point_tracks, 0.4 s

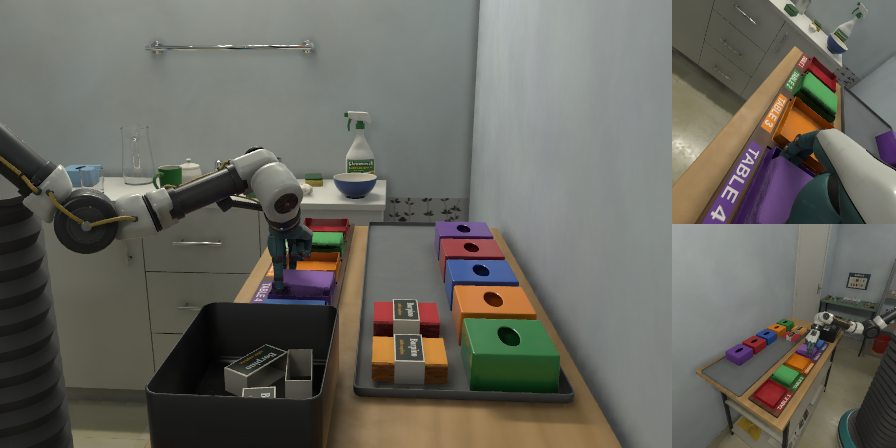R -102 102 1235, 1 96 27, 11 -27 96, 74, tips 15 2 125, 24 90 126, 6 91 126, -10 43 56, -22 41 51. Base. Camera 486, -1 -96 -28
0: (281.0, 215.9, 1.203)
1: (278.2, 283.8, 1.190)
2: (287.2, 267.1, 1.280)
3: (0.015, 0.002, 0.125)
4: (0.024, 0.090, 0.126)
5: (0.006, 0.091, 0.126)
6: (-0.010, 0.043, 0.056)
7: (-0.022, 0.041, 0.051)
base: (0.000, 0.000, 0.000)

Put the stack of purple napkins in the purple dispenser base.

0: (281.0, 215.8, 1.203)
1: (277.3, 285.5, 1.181)
2: (288.0, 265.5, 1.289)
3: (0.015, -0.007, 0.124)
4: (0.024, 0.100, 0.125)
5: (0.006, 0.101, 0.125)
6: (-0.010, 0.040, 0.066)
7: (-0.021, 0.039, 0.058)
